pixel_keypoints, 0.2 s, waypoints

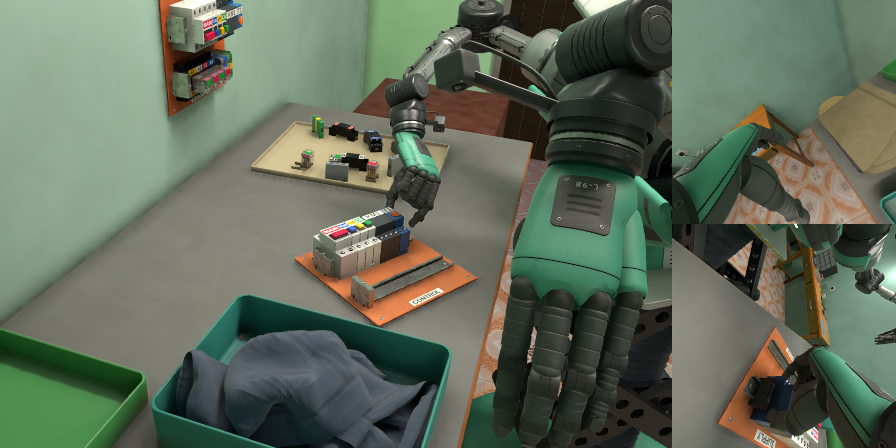R 119 -21 1162, -42 89 19, 58 42 -69, 30, tips 15 15 125, 15 78 126, 6 43 74, -10 40 66, -22 39 59. L 129 95 448, -4 87 50, 34 -46 82, 96, tips 15 12 123, 21 -106 124, 4 -106 125, -13 -107 122, -28 -104 102. Base. Camera 628, 4 -86 -50

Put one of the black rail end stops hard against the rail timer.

R590384490559472495572484504t500511500i500487500m500500500r500500500l500500500 L723476499694633500675791501 B500500501
